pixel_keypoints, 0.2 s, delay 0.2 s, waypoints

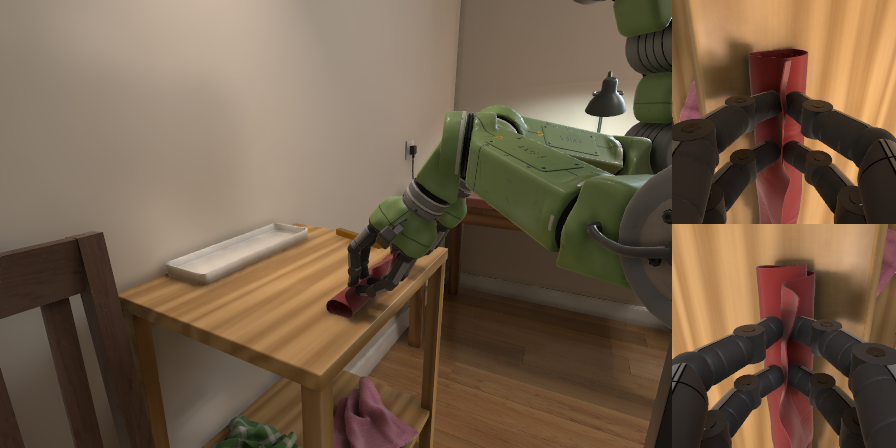R 129 45 747, -47 72 51, 71 65 -27, 0, tips 18 -7 148, 18 8 148, -18 8 149, -18 -7 148. L 44 85 614, -47 72 51, -72 -65 26, 0, tips 19 6 148, 18 -8 148, -18 -9 149, -18 6 149. Base. Camera 298, -1 -96 -27

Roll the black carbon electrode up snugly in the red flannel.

R575448536549528522560537516t500517492i500476487m500473486r500525487 L537475545509571525519579521t500482491i500525486m500527486r500473485 B501500500
